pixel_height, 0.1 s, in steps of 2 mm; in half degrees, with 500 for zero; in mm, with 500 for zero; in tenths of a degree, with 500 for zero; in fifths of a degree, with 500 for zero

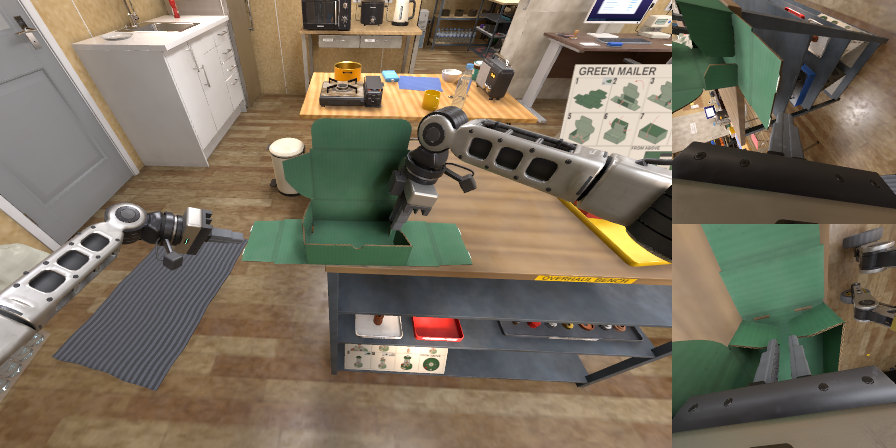R 129 394 396, -19 98 1, -1 1 -100, 15. L -233 463 407, 75 58 34, -61 79 0, 0. Base. Head 0 46. Camera 1302, 0 72 70, 100 0 0

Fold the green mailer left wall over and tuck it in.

R396223450499500498505 L245241412500500500500 B500500500
